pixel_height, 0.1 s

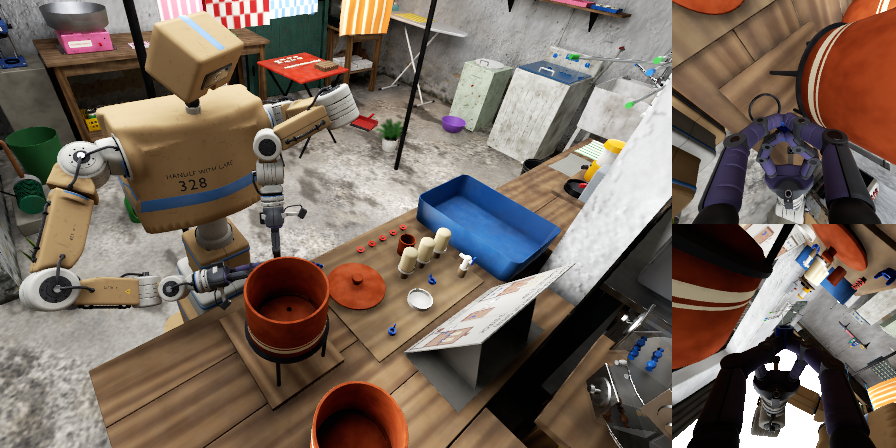R -128 727 654, 95 -17 25, -11 57 82, 0, tips 0 -6 145, 0 7 146. L -95 713 666, 13 86 -49, 10 -50 -86, 0, tips 0 6 145, 0 -7 146. Base. Camera 907, 6 65 76, 100 -9 0

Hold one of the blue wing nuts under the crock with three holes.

R264265179t500525483i500463474 L277259194500500500500t500515505i500495501 B500500500
